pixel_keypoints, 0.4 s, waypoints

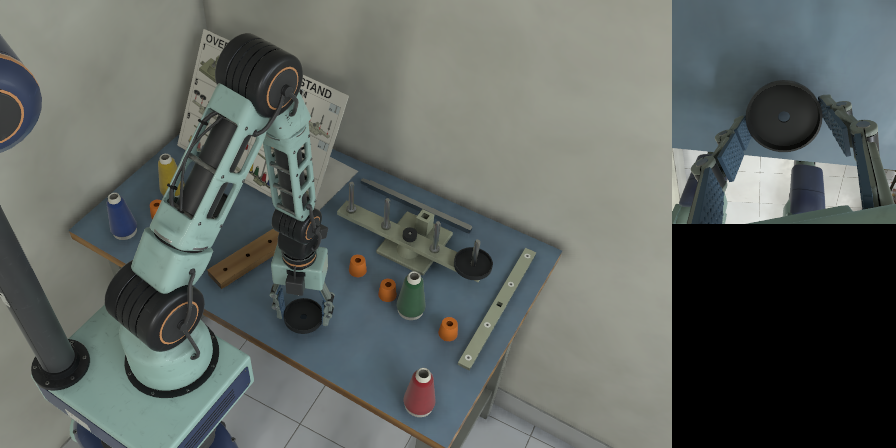R -66 177 1538, 1 66 75, 98 14 -13, 79. Base. Camera 2083, -1 -66 -75

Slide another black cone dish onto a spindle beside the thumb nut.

R527493488503555482548550494 B500500500
